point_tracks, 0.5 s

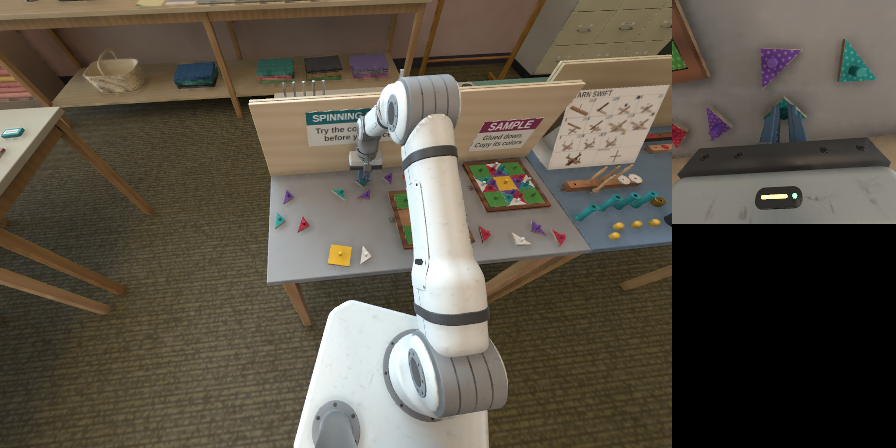R 101 -165 950, 0 54 84, -100 4 -3, 10. Base. Camera 736, 0 -54 -84
0: (365.2, 154.1, 0.849)
1: (366.1, 178.6, 0.951)
2: (358.0, 178.9, 0.950)
base: (0.000, 0.000, 0.000)

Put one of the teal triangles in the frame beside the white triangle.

0: (366.3, 148.6, 0.829)
1: (365.6, 174.2, 0.930)
2: (360.2, 174.4, 0.930)
base: (0.000, 0.000, 0.001)
